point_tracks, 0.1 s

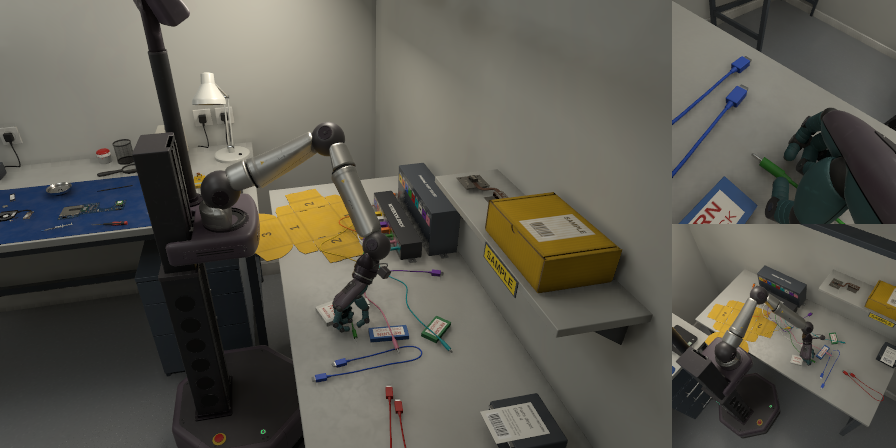R 48 288 1349, 19 95 25, -93 26 -25, 9, tips 17 30 106, 18 64 108, 6 43 74, -10 40 66, -21 39 59. Base. Camera 1819, -4 -85 -53
0: (344.4, 288.6, 1.319)
1: (357.8, 327.4, 1.352)
2: (347.8, 330.8, 1.345)
3: (0.017, 0.030, 0.106)
4: (0.018, 0.064, 0.108)
5: (0.006, 0.043, 0.074)
6: (-0.010, 0.040, 0.066)
7: (-0.021, 0.039, 0.059)
base: (0.000, 0.000, 0.000)

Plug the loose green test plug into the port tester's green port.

0: (344.9, 294.1, 1.322)
1: (358.4, 332.6, 1.356)
2: (348.3, 336.0, 1.348)
3: (0.017, 0.029, 0.106)
4: (0.017, 0.065, 0.108)
5: (0.006, 0.043, 0.075)
